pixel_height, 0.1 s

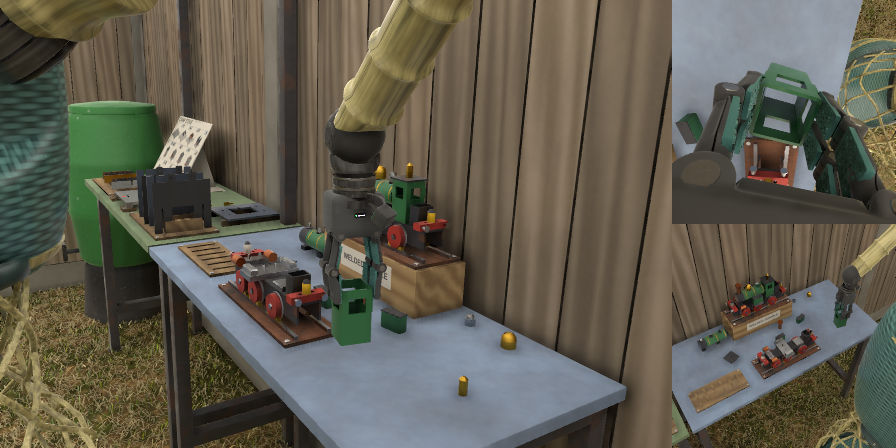R 31 324 850, 1 100 0, -95 1 -32, 50. Base. Camera 484, 0 26 97, 100 -2 0

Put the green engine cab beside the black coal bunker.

R336262182501495501489
